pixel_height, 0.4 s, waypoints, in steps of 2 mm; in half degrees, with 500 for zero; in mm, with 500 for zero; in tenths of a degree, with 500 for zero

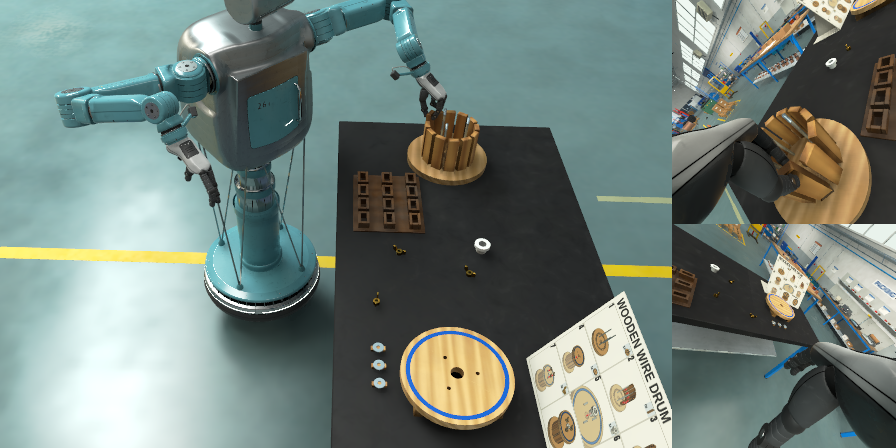R -312 1054 1213, 0 100 0, 69 0 -72, 96, tips 15 -12 123, 21 106 124, 4 106 125. L 331 1158 1710, 1 100 0, -84 1 54, 4, tips 15 -33 124, 16 -57 125, 6 -45 63. Base. Camera 2157, 2 69 72, 100 -2 0

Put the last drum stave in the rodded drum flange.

R201187551 L430116496500500500496t501486496i502514495m500500500 B500500500
